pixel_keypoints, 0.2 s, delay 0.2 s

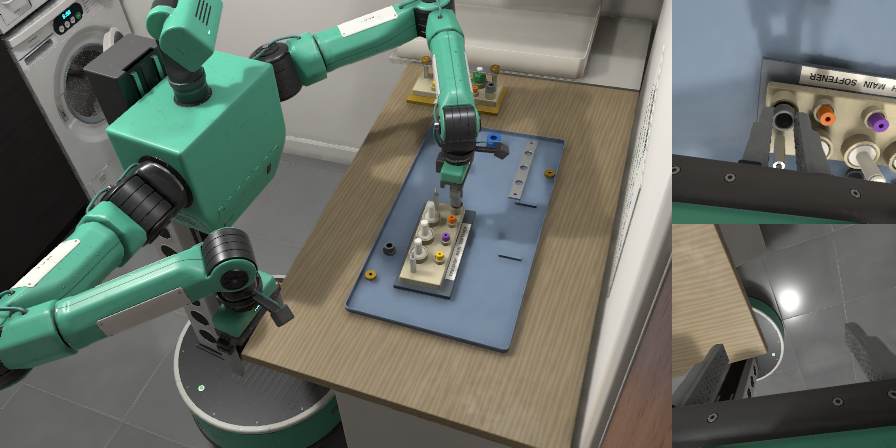R -129 193 1109, 11 68 72, -49 67 -56, 110. L 273 -61 1511, 11 69 72, -37 70 -61, 20. Base. Camera 1161, -12 -68 -72

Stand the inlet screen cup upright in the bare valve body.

R407606500443628500400717500 L620403505616470506621455504 B500500500
